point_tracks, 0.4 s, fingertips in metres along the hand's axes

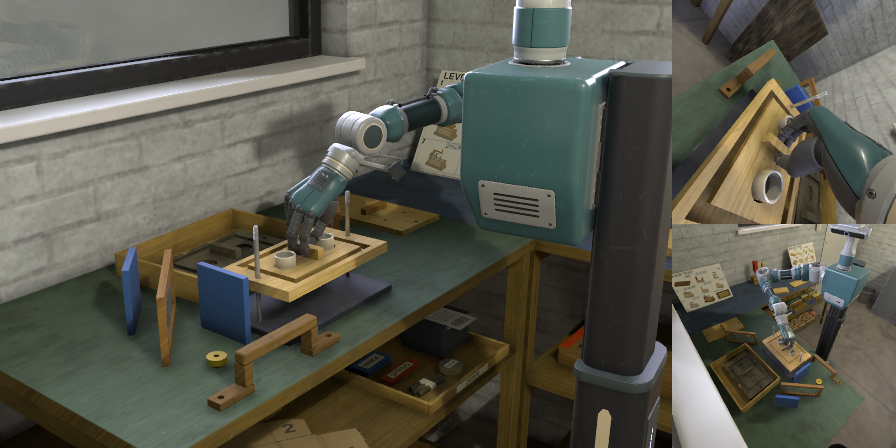R -52 39 1472, -23 87 44, -60 23 -77, 11, tips 14 34 124, 23 60 126, 6 60 125, -10 43 56, -22 42 51. Base. Camera 1486, -1 -94 -33
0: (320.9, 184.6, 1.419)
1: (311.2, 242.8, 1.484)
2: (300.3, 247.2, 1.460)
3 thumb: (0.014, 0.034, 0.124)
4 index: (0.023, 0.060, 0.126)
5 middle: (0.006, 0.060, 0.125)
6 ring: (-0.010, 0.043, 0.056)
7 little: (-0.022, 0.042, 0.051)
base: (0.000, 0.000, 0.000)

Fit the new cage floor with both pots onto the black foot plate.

0: (321.6, 189.8, 1.422)
1: (309.9, 248.5, 1.482)
2: (302.9, 251.4, 1.466)
3 thumb: (0.017, 0.061, 0.113)
4 index: (0.021, 0.045, 0.120)
5 middle: (0.005, 0.047, 0.119)
